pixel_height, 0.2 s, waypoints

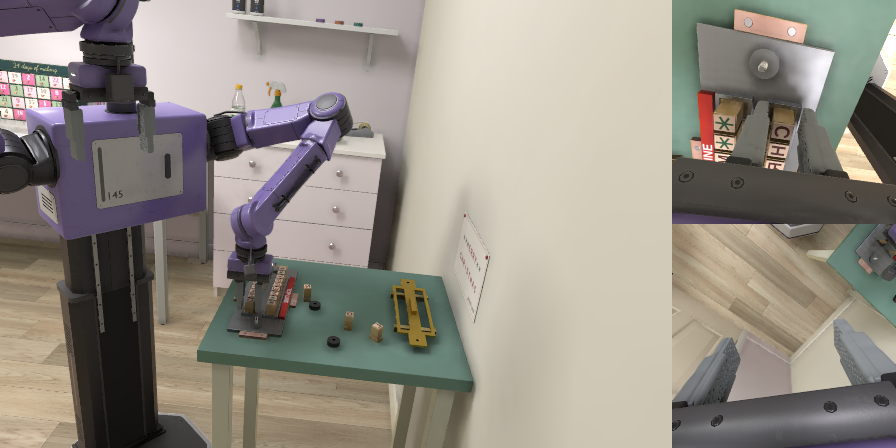R -322 214 758, 0 100 0, 70 0 71, 94. L -141 629 1011, 0 100 0, -100 0 5, 31. Base. Camera 666, 4 38 93, 100 -10 0

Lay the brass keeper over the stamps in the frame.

R113146452 L249295060500499500500 B500500500
